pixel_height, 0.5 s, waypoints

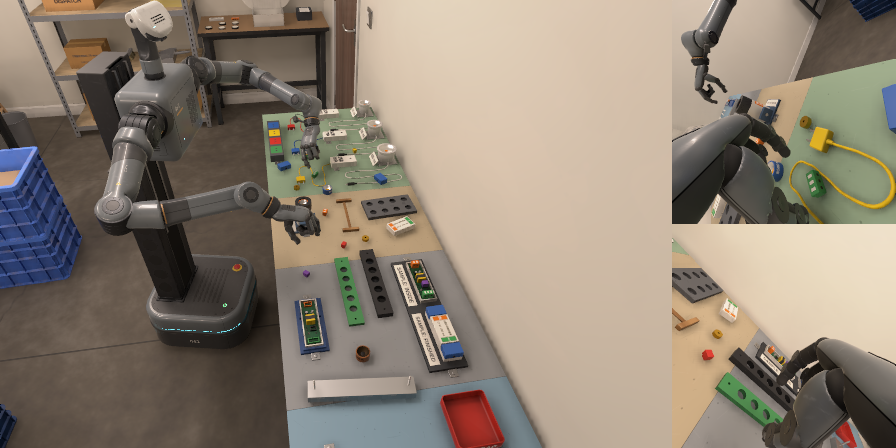R -84 894 975, 31 94 -16, 95 -29 12, 29, tips 16 15 123, 26 77 125, 6 44 75, -13 40 67. L -87 975 1524, 30 94 -17, 31 7 95, 38, tips 17 -9 124, 27 -84 125, 6 -43 75, -13 -40 67. Base. Camera 1050, 0 65 76, 100 0 0

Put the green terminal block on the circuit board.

R306236155499501500501t500500500i500500500m500500500r500500500 L313168041500499500490t500495500i500509500m500499500r500500500
